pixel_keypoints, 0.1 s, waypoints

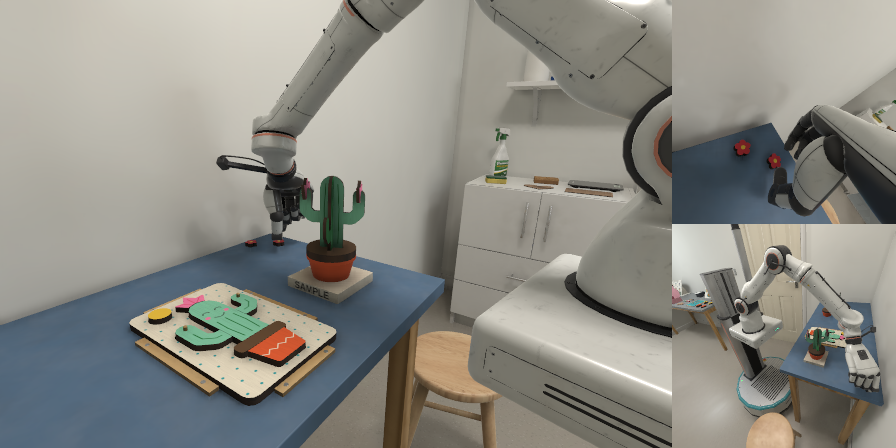R -137 29 927, -1 94 33, 5 -33 94, 20, tips 24 37 155, 24 96 157, 9 62 105, -14 57 94, -30 56 85. Base. Camera 319, 2 -96 -28

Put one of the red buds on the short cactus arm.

R442460510443531514445524506t500500500i500500500m500500499r500500500l500500500 B500500500
